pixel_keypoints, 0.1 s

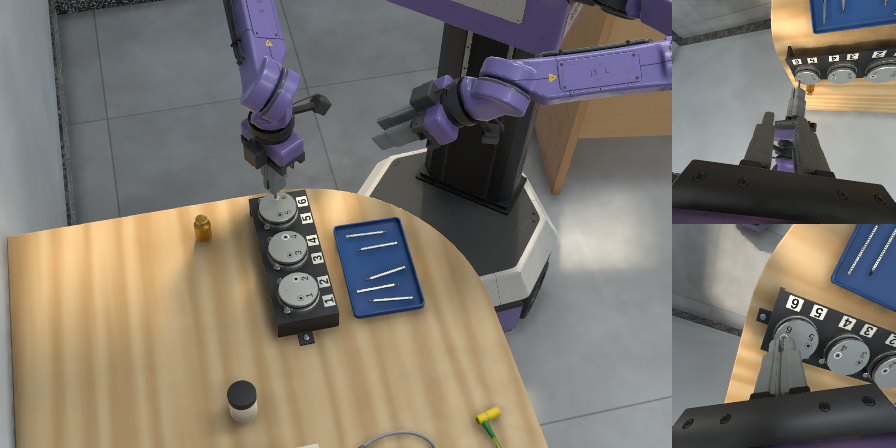R -99 -68 1577, -1 60 80, 69 58 -43, 4. L 76 -139 1483, -76 24 61, -22 78 -59, 25. Camera 1323, 2 -60 -80

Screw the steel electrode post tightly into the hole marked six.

R436362500435431499442442500 L614325500
